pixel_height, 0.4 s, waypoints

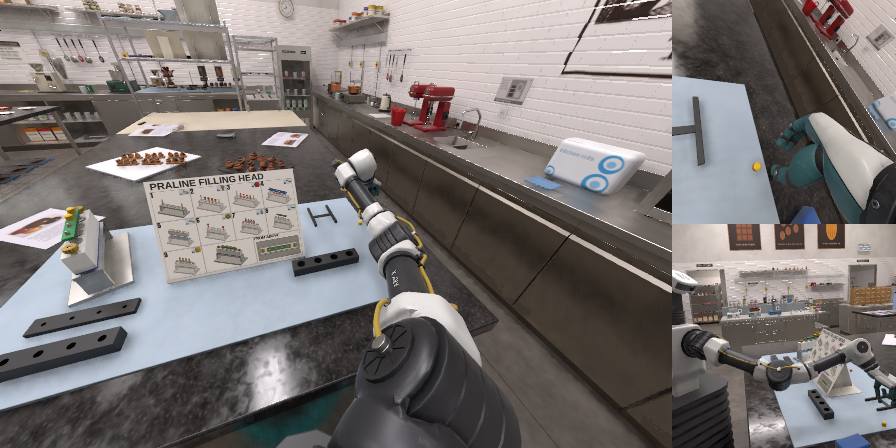R 122 447 777, -1 100 0, 43 0 90, 28, tips 15 26 125, 24 68 125, 6 68 125, -10 40 66, -21 39 59. Base. Head -58 34. Camera 563, 2 58 81, 100 -3 0

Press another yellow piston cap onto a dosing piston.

R361211066500502500500t500500500r500500500l500500500 B500500500
